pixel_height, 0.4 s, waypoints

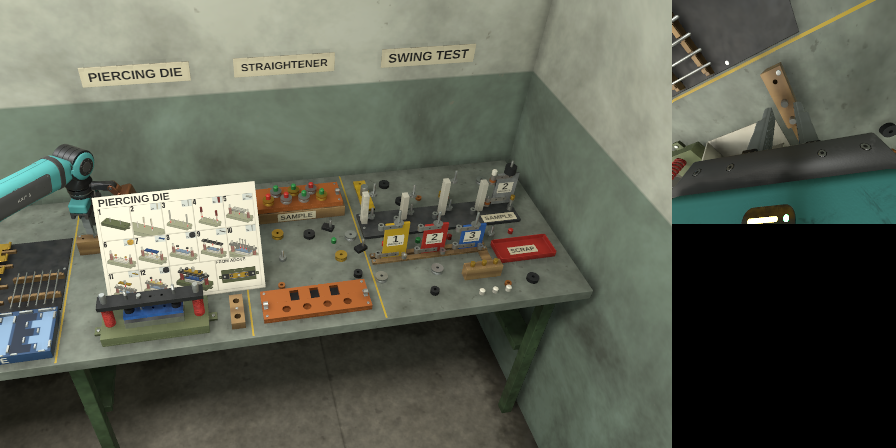R -657 1204 1312, -1 100 0, -2 0 100, 28. Base. Camera 1300, 2 67 75, 100 -3 0

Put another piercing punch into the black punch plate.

R094232069500500499500 B500500500
